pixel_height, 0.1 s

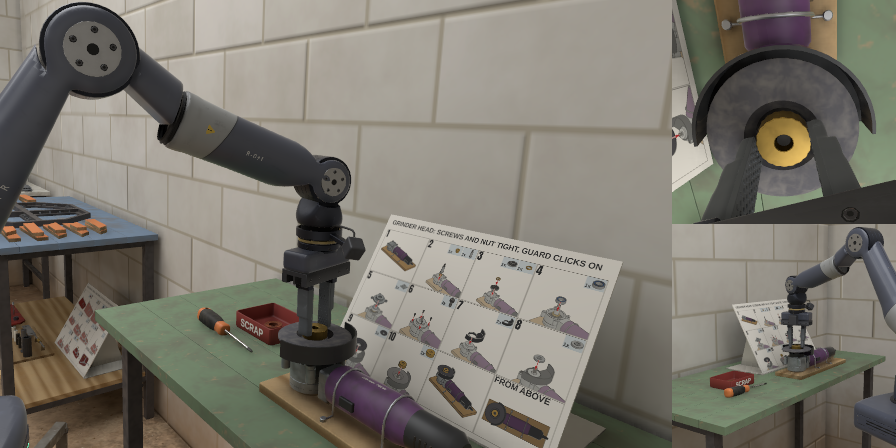R -16 289 751, 1 100 0, -58 0 -81, 37. Camera 411, 1 17 98, 100 -6 0

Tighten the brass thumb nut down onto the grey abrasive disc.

R314322122501557500491
